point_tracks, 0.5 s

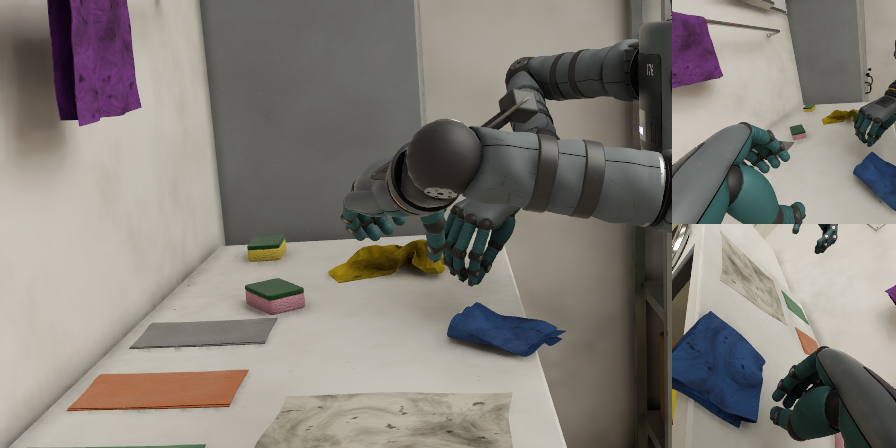R 198 73 1280, -26 95 17, -65 -4 -76, 4, tips 15 37 125, 21 56 126, 4 56 125, -12 57 122, -28 58 110. L 81 11 937, 22 64 73, 60 51 -62, 49, tips 15 -15 124, 21 -79 125, 4 -79 125, -12 -79 121, -28 -81 109. Camera 401, -8 -98 -19
0: (497.8, 193.6, 1.260)
1: (477.7, 273.9, 1.290)
2: (468.8, 273.9, 1.271)
3: (0.015, 0.037, 0.125)
4: (0.021, 0.056, 0.126)
5: (0.004, 0.056, 0.125)
6: (-0.012, 0.057, 0.122)
7: (-0.028, 0.058, 0.110)
10: (392.1, 152.9, 0.849)
11: (434.2, 250.5, 0.916)
12: (391.3, 216.5, 0.959)
13: (0.015, -0.015, 0.124)
14: (0.021, -0.079, 0.125)
15: (0.004, -0.079, 0.125)
16: (-0.012, -0.079, 0.121)
17: (-0.028, -0.081, 0.109)

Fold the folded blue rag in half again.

0: (510.7, 194.9, 1.295)
1: (488.8, 277.5, 1.311)
2: (466.7, 263.5, 1.259)
3: (0.015, 0.014, 0.125)
4: (0.021, 0.079, 0.126)
5: (0.004, 0.079, 0.125)
6: (-0.012, 0.078, 0.122)
7: (-0.027, 0.080, 0.110)
10: (447.4, 163.3, 0.917)
11: (472.9, 260.0, 0.977)
12: (442.8, 236.3, 1.013)
13: (0.015, -0.022, 0.124)
14: (0.021, -0.071, 0.125)
15: (0.004, -0.069, 0.125)
16: (-0.012, -0.070, 0.121)
17: (-0.028, -0.072, 0.109)
